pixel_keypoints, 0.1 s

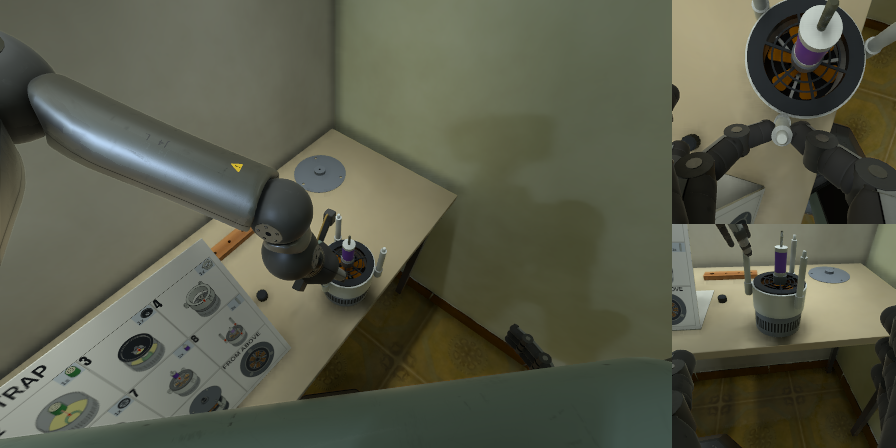R 261 243 500, -64 -47 61, 73 -61 30, 126, tips 0 -75 145, 23 74 147, 0 74 147, -23 74 147. L -23 91 627, 16 23 96, 89 39 -24, 7, tips 0 12 143, 23 -78 145, 0 -13 145, -23 -79 145. Base. Camera 776, 0 -57 -82

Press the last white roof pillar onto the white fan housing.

R735812501628767501679669500 L473557500492568501483562499t500472484i500500500m500543471r500500500 B500500500
